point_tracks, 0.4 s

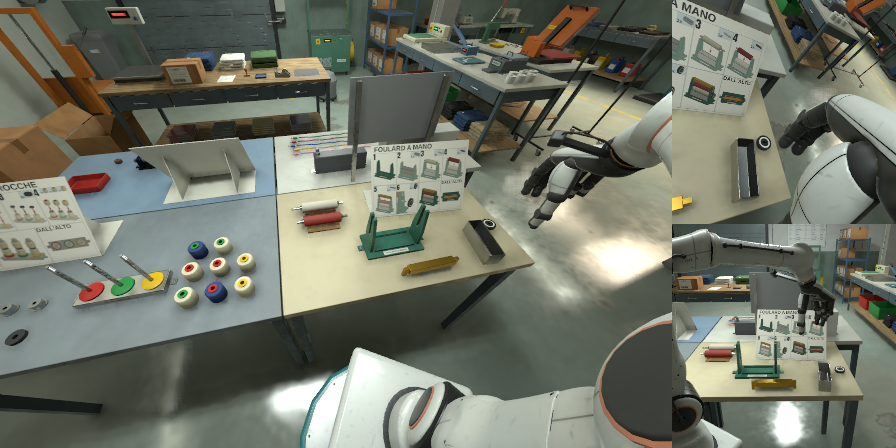R 501 -50 565, -1 68 74, 46 -65 60, 110, tips 22 1 176, 33 130 178, 9 133 178, -14 57 94, -30 56 85. Base. Camera 1543, 0 -67 -74
0: (570.7, 161.3, 0.477)
1: (535.5, 219.5, 0.526)
2: (531.8, 188.8, 0.604)
3: (0.022, 0.001, 0.176)
4: (0.033, 0.130, 0.178)
5: (0.009, 0.133, 0.178)
6: (-0.014, 0.057, 0.094)
7: (-0.030, 0.056, 0.085)
base: (0.000, 0.000, 0.000)

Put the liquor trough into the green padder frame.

0: (548.9, 166.3, 0.560)
1: (512.3, 209.9, 0.626)
2: (526.3, 194.3, 0.671)
3: (0.022, 0.013, 0.177)
4: (0.033, 0.116, 0.178)
5: (0.009, 0.121, 0.178)
6: (-0.015, 0.057, 0.093)
7: (-0.030, 0.056, 0.084)
